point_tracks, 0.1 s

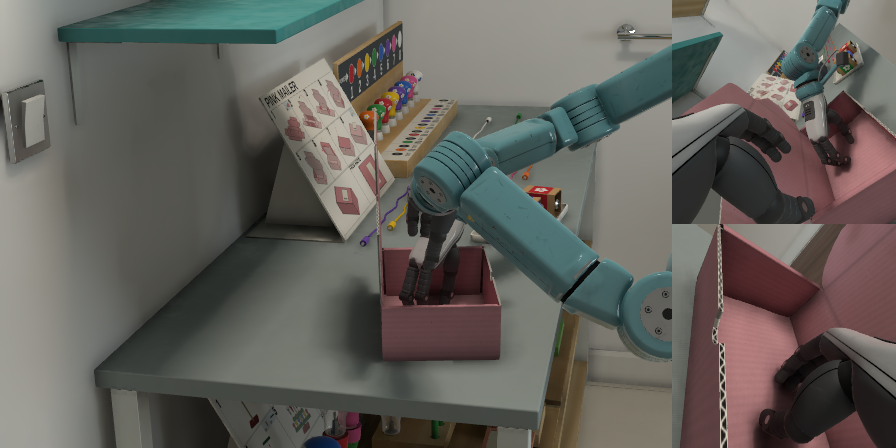R 146 126 1677, 2 95 30, -68 24 -70, 33, tips 15 25 124, 21 72 125, 4 73 125. L 117 26 1473, -10 78 62, 10 62 -77, 54, tips 15 -12 124, 21 -82 125, 4 -82 125. Base. Camera 653, -3 -95 -30
0: (433.2, 231.3, 1.641)
1: (443.5, 302.3, 1.696)
2: (421.6, 312.6, 1.659)
3: (0.015, 0.025, 0.124)
4: (0.021, 0.072, 0.125)
5: (0.004, 0.073, 0.125)
10: (438.7, 169.2, 1.399)
11: (428.9, 261.6, 1.444)
12: (419.9, 225.4, 1.502)
13: (0.015, -0.012, 0.124)
14: (0.021, -0.082, 0.125)
15: (0.004, -0.082, 0.125)
base: (0.000, 0.000, 0.000)

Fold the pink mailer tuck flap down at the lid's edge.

0: (434.3, 238.8, 1.646)
1: (446.3, 308.5, 1.703)
2: (422.2, 320.3, 1.662)
3: (0.014, 0.020, 0.124)
4: (0.021, 0.074, 0.125)
5: (0.004, 0.073, 0.126)
10: (425.6, 163.8, 1.376)
11: (424.5, 252.7, 1.435)
12: (411.6, 212.5, 1.487)
